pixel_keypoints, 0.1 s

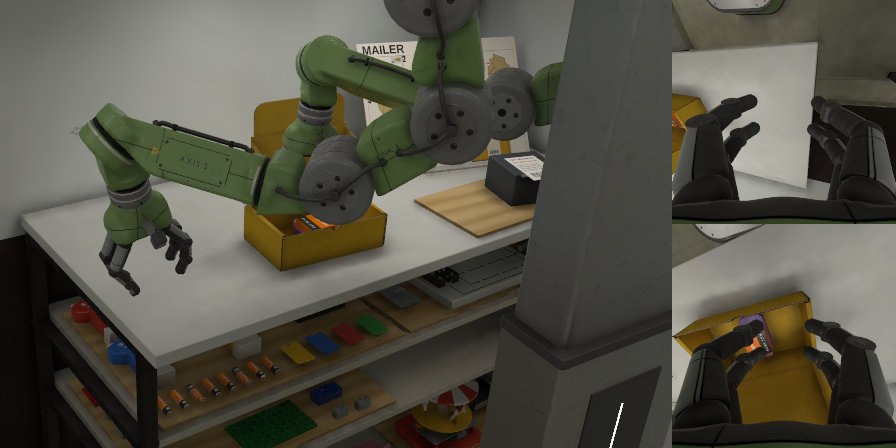R -60 -49 1619, -15 86 48, -93 4 -36, 45, tips 19 -30 146, 18 31 147, -18 31 147, -18 -31 146. L -281 70 1392, 6 74 67, -84 40 -36, 59, tips 19 38 146, 18 -38 146, -18 -38 146, -18 38 146. Base. Camera 826, 8 -89 -45

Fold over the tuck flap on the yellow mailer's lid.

R480356499482448497453444503t500504499i500494499m500494499r500506499 L317462530314566529361528528t500500500i500500500m500500500r500500500 B500500500
